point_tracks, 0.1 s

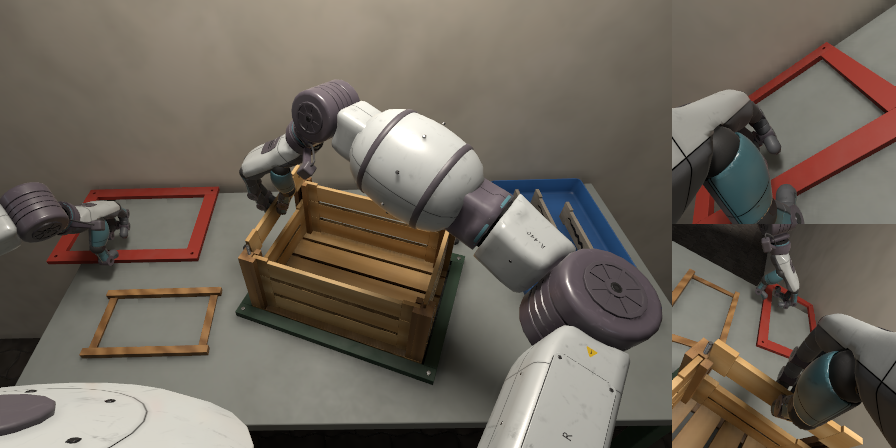R -119 -37 841, 5 65 76, -95 -19 23, 2, tips 21 47 154, 29 70 155, 6 68 155. L -507 54 1000, 4 71 71, -1 71 -71, 26, tips 24 -26 134, 25 -91 135, 8 -54 93. Base. Camera 764, -3 -71 -71
0: (263.4, 157.4, 0.750)
1: (279.5, 205.2, 0.839)
2: (269.2, 203.1, 0.844)
3: (0.021, 0.047, 0.154)
4: (0.029, 0.070, 0.155)
5: (0.006, 0.068, 0.155)
10: (96.3, 208.5, 0.915)
11: (114.7, 253.4, 0.984)
12: (121.8, 238.8, 1.016)
13: (0.024, -0.026, 0.134)
14: (0.025, -0.091, 0.135)
15: (0.008, -0.054, 0.093)
base: (0.000, 0.000, 0.000)

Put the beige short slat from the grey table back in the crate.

0: (262.0, 157.2, 0.753)
1: (277.7, 205.1, 0.840)
2: (268.2, 203.4, 0.845)
3: (0.023, 0.066, 0.148)
4: (0.029, 0.058, 0.150)
5: (0.006, 0.060, 0.151)
10: (96.2, 208.5, 0.915)
11: (114.6, 253.5, 0.984)
12: (121.8, 238.8, 1.016)
13: (0.024, -0.025, 0.133)
14: (0.024, -0.090, 0.135)
15: (0.009, -0.054, 0.093)
